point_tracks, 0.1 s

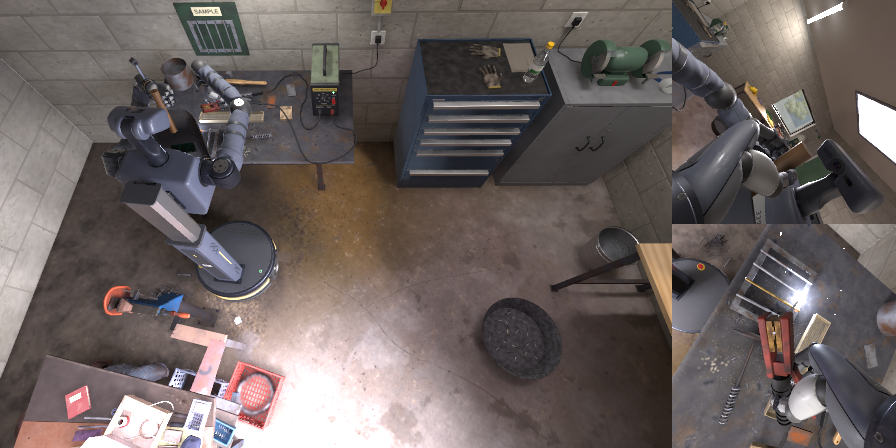R -592 -621 1689, 64 40 65, -75 17 64, 23, tips 15 27 125, 21 65 126, 4 65 125, -12 59 121, -27 60 109. L -708 -497 1284, 18 77 -62, -98 17 -7, 21, tips 15 -28 124, 21 -65 125, 4 -65 125, -14 -64 122, -28 -61 108. Base. Camera 2280, -1 -41 -91
0: (201.3, 89.4, 1.610)
1: (224.4, 103.1, 1.675)
2: (220.1, 106.4, 1.702)
3: (0.015, 0.027, 0.125)
4: (0.021, 0.065, 0.126)
5: (0.004, 0.065, 0.125)
6: (-0.012, 0.059, 0.121)
7: (-0.027, 0.060, 0.109)
10: (162.4, 83.6, 1.358)
11: (152.4, 99.4, 1.282)
12: (163.0, 97.9, 1.285)
13: (0.015, -0.028, 0.124)
14: (0.021, -0.065, 0.125)
15: (0.004, -0.065, 0.125)
16: (-0.014, -0.064, 0.122)
17: (-0.028, -0.061, 0.108)
base: (0.000, 0.000, 0.000)

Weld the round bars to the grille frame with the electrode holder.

0: (201.1, 89.3, 1.609)
1: (223.5, 103.5, 1.679)
2: (220.7, 105.6, 1.697)
3: (0.014, 0.050, 0.118)
4: (0.021, 0.052, 0.122)
5: (0.005, 0.056, 0.121)
6: (-0.012, 0.057, 0.121)
7: (-0.027, 0.059, 0.108)
10: (162.3, 83.7, 1.357)
11: (154.2, 99.1, 1.282)
12: (161.0, 98.1, 1.283)
13: (0.020, -0.065, 0.107)
14: (0.020, -0.044, 0.117)
15: (0.004, -0.055, 0.122)
16: (-0.013, -0.060, 0.121)
17: (-0.027, -0.060, 0.109)
